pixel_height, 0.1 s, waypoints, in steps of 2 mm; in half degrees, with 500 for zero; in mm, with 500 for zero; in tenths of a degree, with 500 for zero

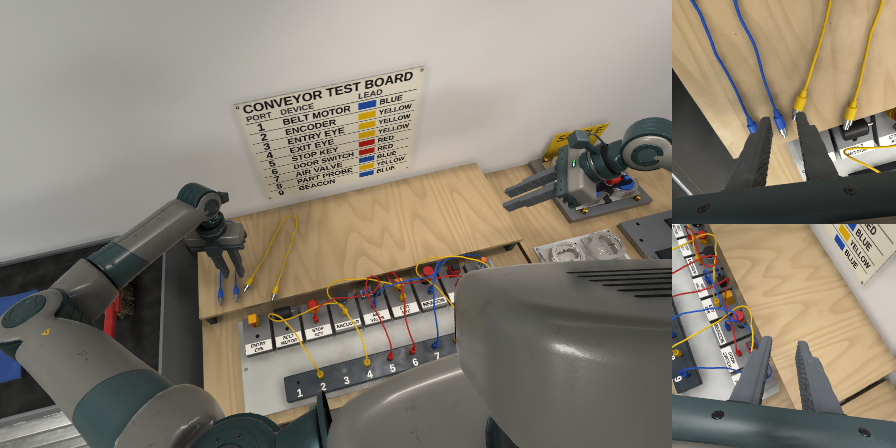R 354 674 490, -54 82 20, 34 -1 94, 30. L -330 853 414, 1 99 -17, 100 -1 2, 30. Base. Camera 1861, -5 84 54, 100 6 0

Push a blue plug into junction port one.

R510198594500501501500 L228273499476481498500 B500500500
